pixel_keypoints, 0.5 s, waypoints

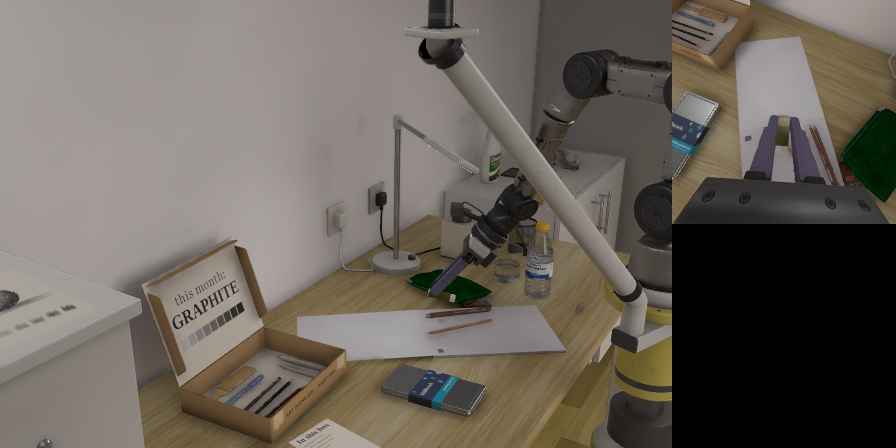R 205 126 1520, -60 71 37, 19 -32 93, 17. Camera 1406, -1 -94 -34

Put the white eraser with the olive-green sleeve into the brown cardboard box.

R602548447565617459568612449
